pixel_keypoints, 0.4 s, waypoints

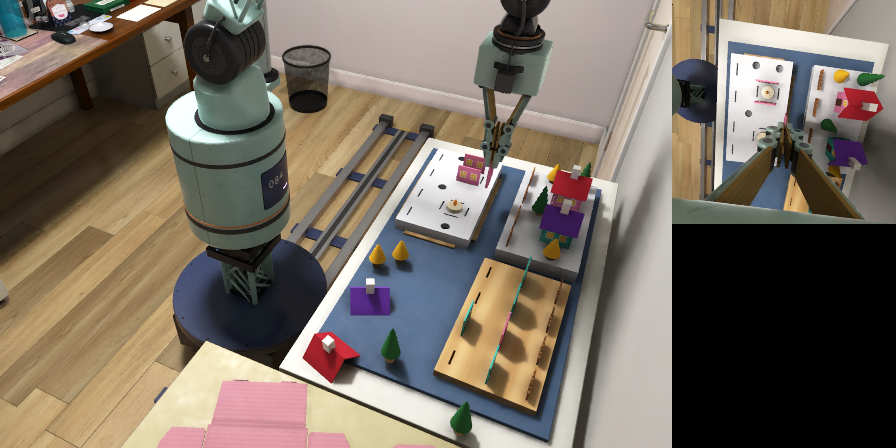R 327 -142 1193, 0 77 64, 90 28 -34, 1. Camera 1629, 0 -75 -66

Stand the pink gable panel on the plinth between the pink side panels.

R662313555649386553656388555
